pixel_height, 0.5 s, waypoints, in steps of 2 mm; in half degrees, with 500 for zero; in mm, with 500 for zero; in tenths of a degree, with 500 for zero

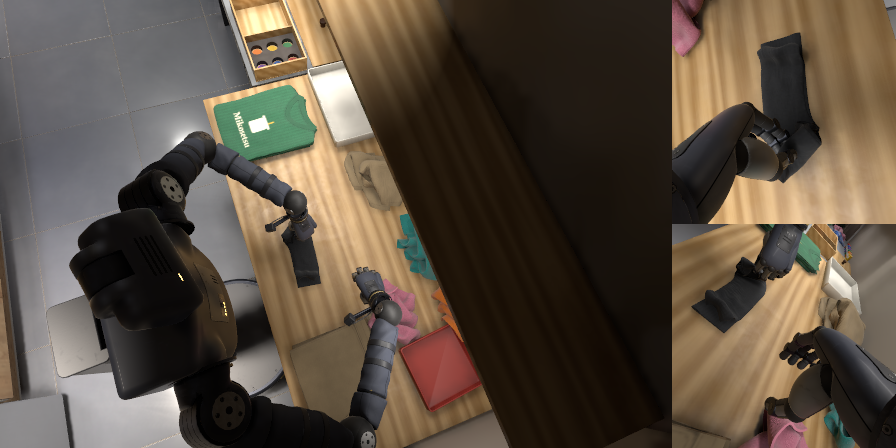R 170 1252 200, 0 100 1, -31 0 95, 55, tips 15 12 124, 21 81 125, 4 82 125, -12 82 122, -28 84 109. L -51 1322 418, -31 89 34, -59 -46 66, 0, tips 20 -43 123, 22 -60 127, 4 -55 125, -12 -49 122, -28 -52 110. Base. Camera 2136, 7 95 32, 100 -7 0

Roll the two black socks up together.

R359288442500500500501t500500500i500500500m500500500r500500500l500500500 L296232404524523517500t501464478i497529487m501511494r500499500l500501500
